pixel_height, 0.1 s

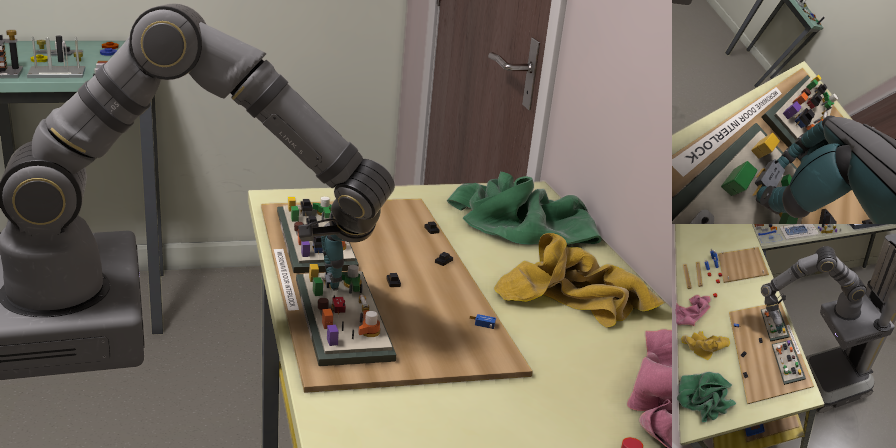R 21 635 1166, 0 100 0, -21 0 98, 15, tips 14 20 104, 13 56 105, 5 38 53. Base. Camera 676, 2 43 90, 100 -4 0

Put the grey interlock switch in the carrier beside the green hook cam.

R332275040500500500501t500499500i500501500m500500500 B500500500
